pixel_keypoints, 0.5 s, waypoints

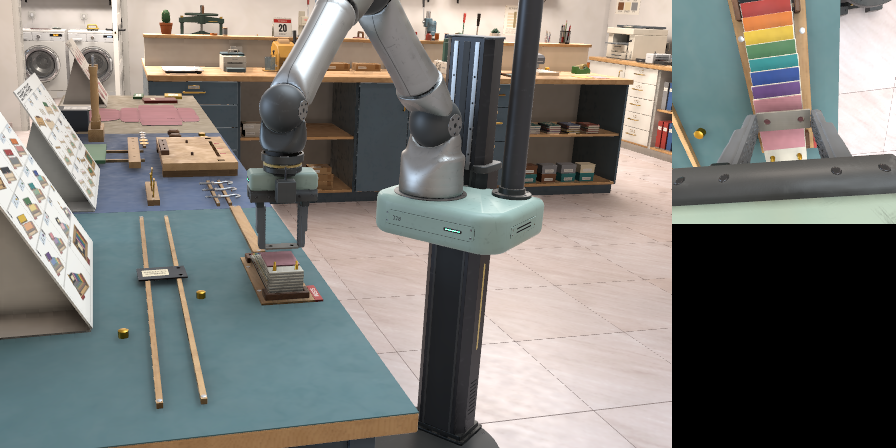R -92 27 1300, -4 95 30, 97 -3 22, 56. Camera 471, 4 -96 -28

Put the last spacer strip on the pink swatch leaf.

R450427451428538451470534452
